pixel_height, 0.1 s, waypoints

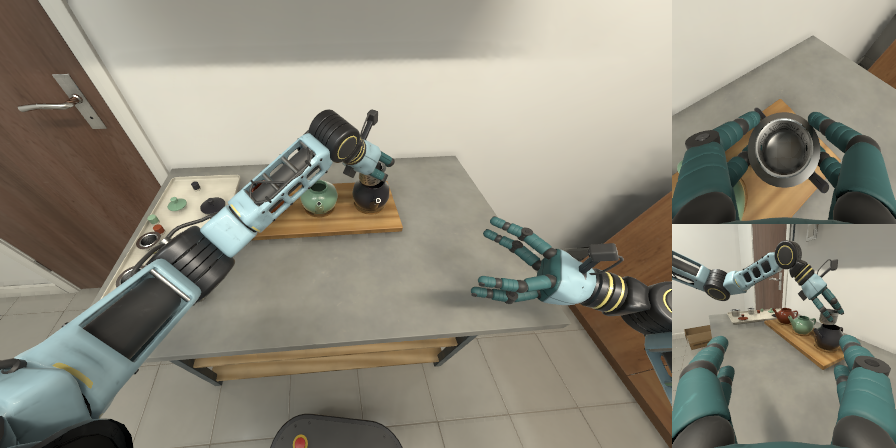R 266 364 252, -88 8 47, 47 -7 88, 112, tips 19 -66 131, 19 66 131, -19 66 131, -19 -66 131. L 92 374 530, 43 68 59, 81 0 -59, 49, tips 19 32 131, 19 -32 131, -19 -33 131, -19 33 132. Base. Camera 529, 0 74 67, 100 0 0

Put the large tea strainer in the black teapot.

R488255166500500500500 L375168137500499500501t500500500i500500500m500512497r500488498 B500500500
